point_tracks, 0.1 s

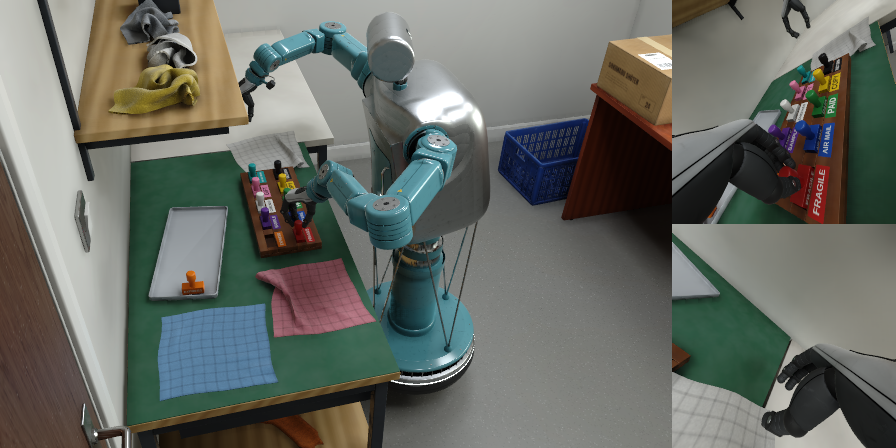R -314 -343 2024, -1 79 61, -99 9 -13, 44, tips 15 17 125, 22 76 125, 4 77 125. L -100 -6 1695, -6 78 62, 89 33 -33, 13, tips 15 -32 124, 22 -57 125, 4 -62 126. Base. Camera 1901, 1 -79 -61
0: (235.2, 83.6, 1.951)
1: (248.4, 117.1, 2.028)
2: (228.7, 118.5, 2.020)
3: (0.015, 0.017, 0.125)
4: (0.022, 0.076, 0.125)
5: (0.004, 0.077, 0.125)
10: (299.3, 184.7, 1.620)
11: (303.6, 222.6, 1.690)
12: (293.2, 218.7, 1.701)
13: (0.015, -0.032, 0.124)
14: (0.022, -0.057, 0.125)
15: (0.004, -0.062, 0.126)
base: (0.000, 0.000, 0.000)

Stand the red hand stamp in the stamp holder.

3: (0.015, 0.018, 0.124)
10: (299.3, 184.8, 1.621)
11: (304.6, 223.1, 1.689)
12: (292.3, 218.5, 1.702)
13: (0.015, -0.028, 0.124)
14: (0.022, -0.060, 0.126)
15: (0.004, -0.065, 0.126)
